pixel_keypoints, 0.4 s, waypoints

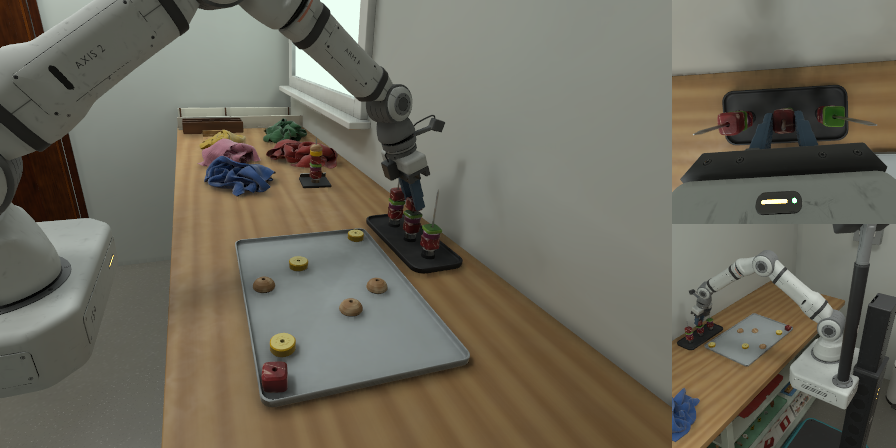R 173 -51 867, 32 80 50, 35 39 -85, 30. Base. Camera 412, 4 -91 -42

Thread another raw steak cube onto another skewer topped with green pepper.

R563396502569460510584476494
